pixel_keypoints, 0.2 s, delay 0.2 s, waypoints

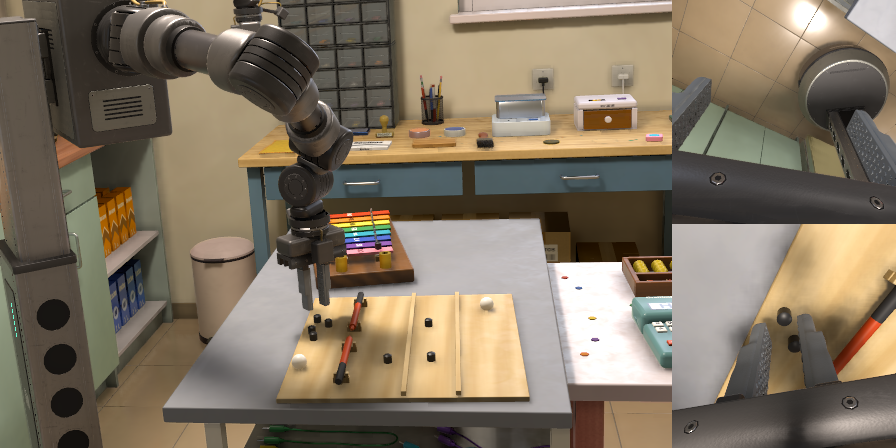R -34 130 1639, 7 96 26, 83 -20 52, 23. L -200 -371 2327, 7 96 27, 13 26 -96, 110. Base. Camera 1413, -7 -96 -27

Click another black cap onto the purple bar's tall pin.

R475533505470637505490627505 L413197500419276500416267500 B500500500
